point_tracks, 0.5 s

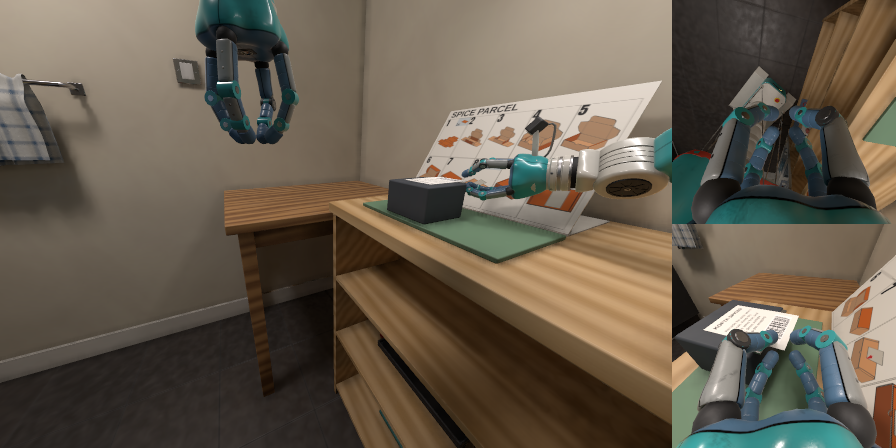R 295 -98 493, -68 -7 73, 60 52 61, 22, tips 0 -18 122, 18 0 122, 0 17 122, -18 0 122. L -91 -104 253, 0 94 35, 12 -34 93, 21, tips 0 17 123, 17 0 123, 0 -17 123, -17 0 123. Base. Camera 162, 0 -94 -33
0: (542.9, 173.9, 0.405)
1: (466.6, 172.4, 0.480)
2: (471.2, 184.7, 0.506)
3: (0.000, -0.018, 0.122)
4: (0.018, 0.000, 0.122)
5: (0.000, 0.017, 0.122)
6: (-0.018, 0.000, 0.122)
10: (239.2, -5.7, 0.212)
11: (262.4, 131.9, 0.273)
12: (245.7, 130.5, 0.234)
13: (0.000, 0.017, 0.123)
14: (0.017, 0.000, 0.123)
15: (0.000, -0.017, 0.123)
16: (-0.017, 0.000, 0.123)
base: (0.000, 0.000, 0.000)

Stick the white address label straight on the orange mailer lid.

0: (536.0, 174.6, 0.411)
1: (462.3, 174.5, 0.489)
2: (466.0, 183.8, 0.509)
3: (0.000, -0.013, 0.121)
4: (0.011, 0.000, 0.119)
5: (0.000, 0.010, 0.120)
6: (-0.011, 0.000, 0.119)
10: (239.1, -6.4, 0.212)
11: (262.4, 131.5, 0.272)
12: (245.6, 130.1, 0.234)
14: (0.017, 0.000, 0.122)
